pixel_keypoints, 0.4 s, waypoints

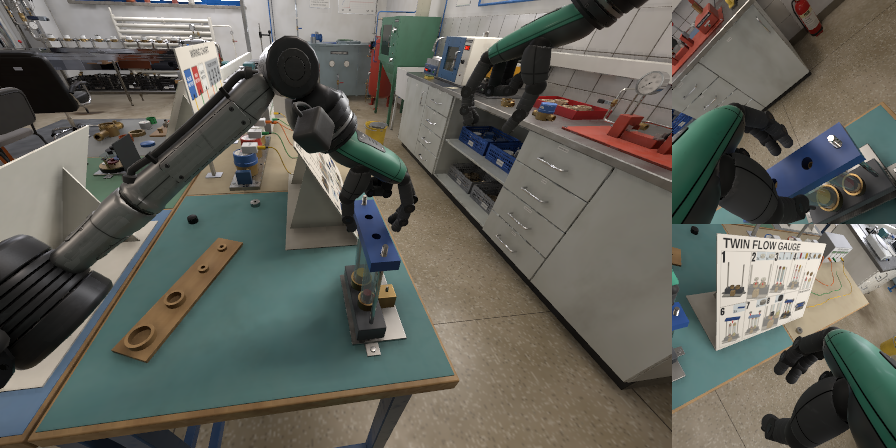R 233 -158 384, -2 80 60, -62 -48 62, 41, tips 15 19 124, 24 75 125, 6 74 125, -10 40 66, -21 39 59. L 56 -3 378, 0 77 64, -99 9 -10, 50, tips 15 -14 125, 24 -79 125, 6 -79 125, -10 -39 64, -21 -38 58. Base. Head -8 29. Camera 444, 2 -79 -61

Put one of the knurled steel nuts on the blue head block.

R689190499675350496632335503t500500500i500501500m500500500r500500499l500499499 L568160192520367259581362266t500500500i500500500m500500500r500499502l500500501 B500500500
